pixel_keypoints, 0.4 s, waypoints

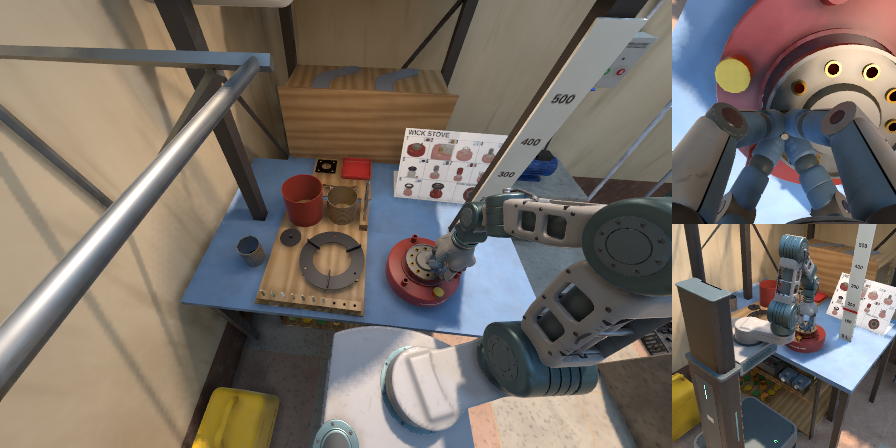R 327 143 724, 0 61 79, 23 -77 59, 2, tips 0 -10 158, 11 0 158, 0 11 158, -10 0 158. Base. Head 7 53. Camera 794, 0 -61 -80

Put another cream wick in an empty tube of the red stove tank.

R618539504603574500603561507t500495500i505500500m500505500r495500500 B500500500
